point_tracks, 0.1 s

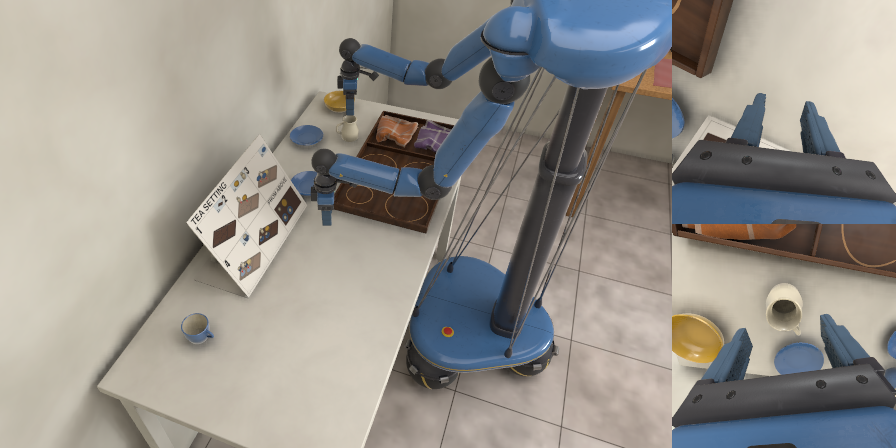R 53 -444 2044, 2 69 72, -3 72 -69, 84. L -28 -25 1744, 3 69 72, -2 72 -69, 44. Base. Camera 1306, -2 -70 -72
0: (349.2, 75.3, 1.958)
1: (349.5, 96.0, 2.080)
2: (349.1, 111.9, 2.009)
10: (324.8, 187.1, 1.657)
11: (325.9, 222.3, 1.722)
12: (326.5, 207.9, 1.766)
base: (0.000, 0.000, 0.000)

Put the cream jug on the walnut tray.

0: (350.1, 74.6, 1.962)
1: (350.2, 95.6, 2.084)
2: (349.9, 111.3, 2.012)
10: (325.8, 185.6, 1.659)
11: (326.6, 220.9, 1.723)
12: (327.3, 206.7, 1.767)
base: (-0.001, -0.002, -0.002)
